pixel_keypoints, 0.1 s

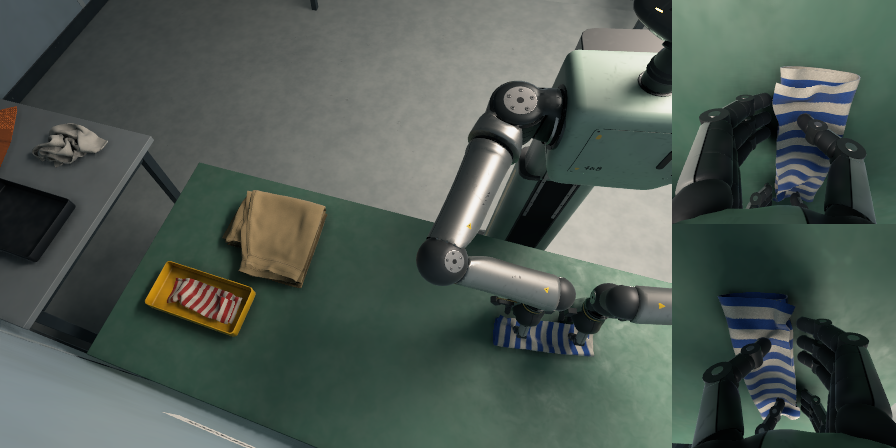R 503 266 1218, 9 47 88, 16 -88 45, 29, tips 0 -24 145, 23 23 147, 0 23 147, -23 23 146. L 652 283 1211, 10 47 88, -17 88 -45, 30, tips 0 25 145, 23 -23 147, 0 -23 147, -23 -23 147. Base. Camera 1280, -10 -47 -88

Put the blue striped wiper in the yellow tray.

R689624510678658508676628511t500500500i500500500m500500500r500499500 L750633501734666500732636503t500502500i500500500m500500500r500500500
